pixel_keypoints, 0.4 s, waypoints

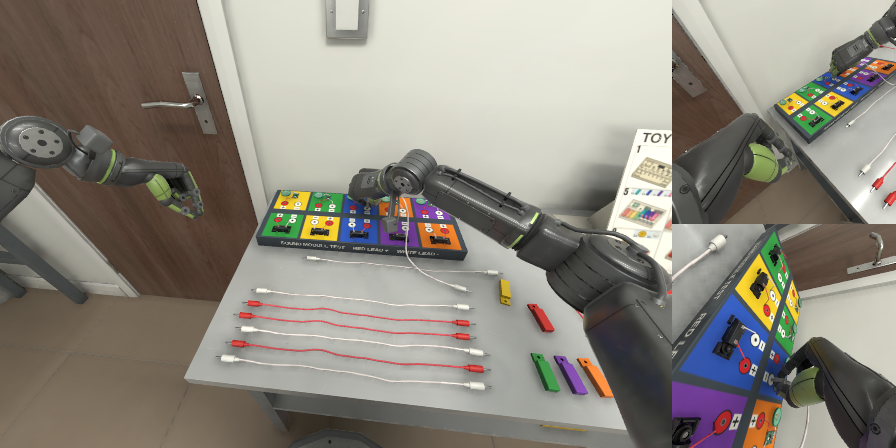R 84 -56 673, 22 25 94, -93 -24 28, 0, tips 15 37 124, 16 56 125, 7 45 63, -10 43 56, -21 41 51. L -283 -25 508, 36 78 52, -38 63 -68, 0, tips 14 -41 123, 18 -52 125, 6 -44 68, -10 -42 60, -21 -40 55. Base. Head 6 42. Camera 466, 0 -74 -67

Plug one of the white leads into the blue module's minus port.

R533445504535471510528470505t505528487i505473486m500500501r500500501l500500501 L315399501355484501363476501t501497499i500503499m500500500r500500499l500500500 B500500500
